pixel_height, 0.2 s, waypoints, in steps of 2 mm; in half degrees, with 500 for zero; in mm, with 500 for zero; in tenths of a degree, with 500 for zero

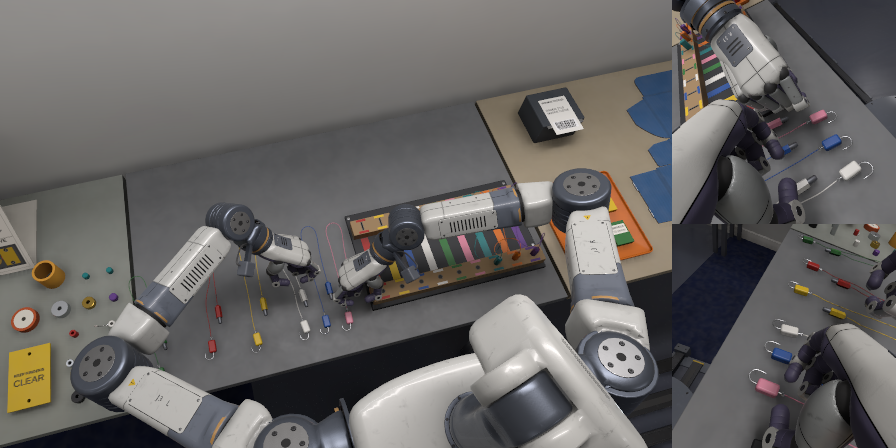R 55 1082 353, 7 94 -34, -98 0 -19, 12, tips 17 28 106, 17 66 108, 6 43 74, -10 40 66, -21 39 59. L -84 1031 380, 3 95 -31, -98 -3 -19, 10, tips 17 -30 106, 17 -65 108, 6 -44 74, -10 -40 66, -21 -39 60. Base. Camera 1936, 0 89 45, 100 0 0

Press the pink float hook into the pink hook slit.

R358303427500500500499t500500500i500500499m500500500r500500500l501500500 L294283452500500500501t500500500i500500500m500500500r500500499l500500500 B500500500
